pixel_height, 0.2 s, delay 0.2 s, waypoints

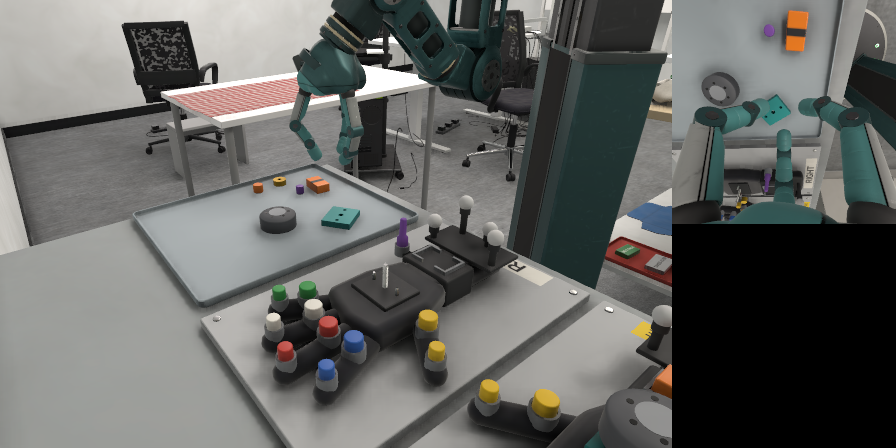R -9 229 677, 0 100 0, 100 0 7, 38, tips 0 -27 152, 24 14 152, -24 14 153. Base. Camera 332, -1 47 88, 100 3 0

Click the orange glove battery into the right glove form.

R318156069500509500500t500500500i500500500m500500500 B500500500
